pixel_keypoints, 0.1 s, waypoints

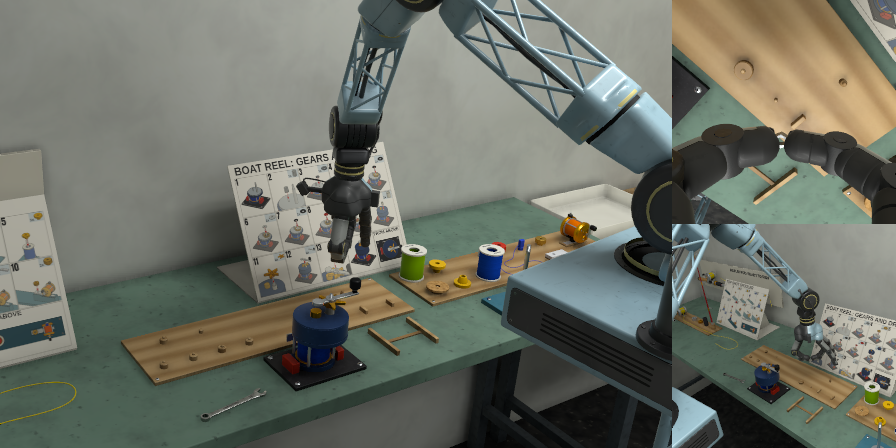R 12 65 1839, -7 91 40, 23 -38 90, 3, tips 0 -16 158, 30 99 173, 0 10 160, -30 97 175. Base. Camera 926, 7 -91 -40

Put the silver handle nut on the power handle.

R509469478506554479505549476t500504498i500497502m500494497r500497501 B500500500
